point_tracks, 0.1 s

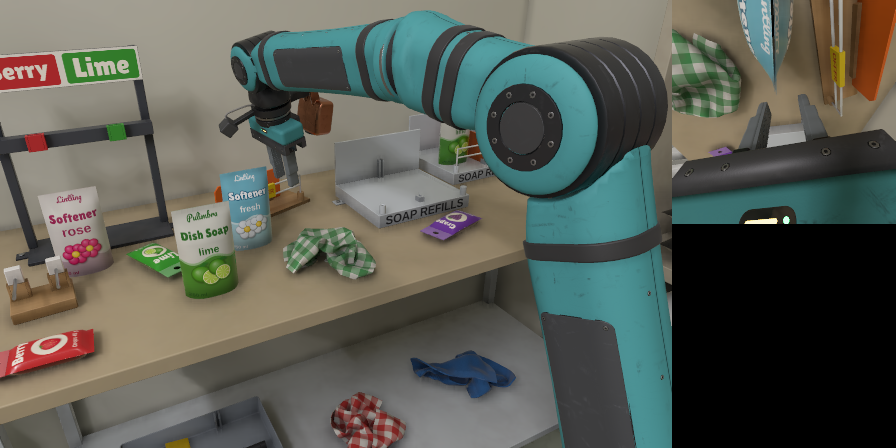R -97 -94 979, 12 78 62, -64 -41 64, 35. Base. Camera 457, -2 -90 -43
0: (272.9, 117.7, 0.905)
1: (293.3, 179.3, 0.961)
2: (276.7, 169.2, 0.997)
base: (0.000, 0.000, 0.000)

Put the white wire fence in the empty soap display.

0: (260.5, 115.2, 0.928)
1: (284.6, 174.2, 0.985)
2: (267.7, 165.6, 1.020)
